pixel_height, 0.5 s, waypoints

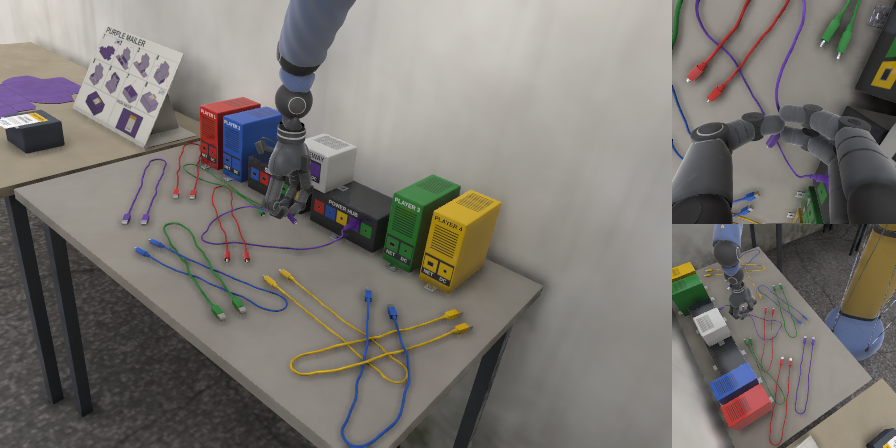R -49 603 1084, 0 100 0, 52 0 86, 0, tips 0 -11 159, 15 4 159, -15 7 161. Base. Camera 673, 5 50 87, 99 -11 0

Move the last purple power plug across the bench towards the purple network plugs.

R253183123500422501500t500513491i500492495m500488493 B500500500
